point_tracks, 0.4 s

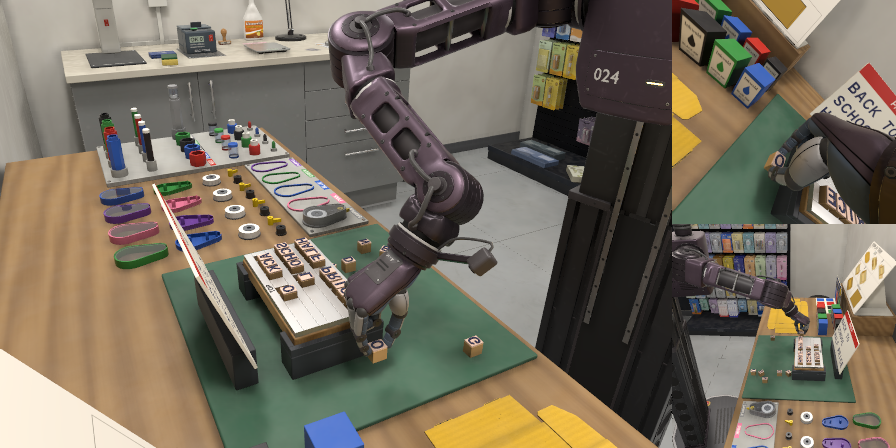R 48 146 641, 1 88 48, -90 21 -38, 8, tips 13 24 104, 13 51 106, 6 37 54, -8 34 49, -18 33 44. Base. Camera 491, 0 -89 -46
0: (378.2, 259.5, 0.584)
1: (384.7, 339.9, 0.646)
2: (364.9, 346.6, 0.636)
3: (0.013, 0.024, 0.104)
4: (0.013, 0.051, 0.106)
5: (0.006, 0.037, 0.054)
6: (-0.008, 0.034, 0.049)
7: (-0.018, 0.033, 0.044)
base: (0.000, 0.000, 0.000)

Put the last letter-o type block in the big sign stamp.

0: (347.6, 208.1, 0.586)
1: (356.5, 287.7, 0.656)
2: (342.1, 292.7, 0.650)
3: (0.014, 0.038, 0.100)
4: (0.015, 0.038, 0.101)
5: (0.006, 0.038, 0.053)
6: (-0.009, 0.035, 0.047)
7: (-0.018, 0.035, 0.043)
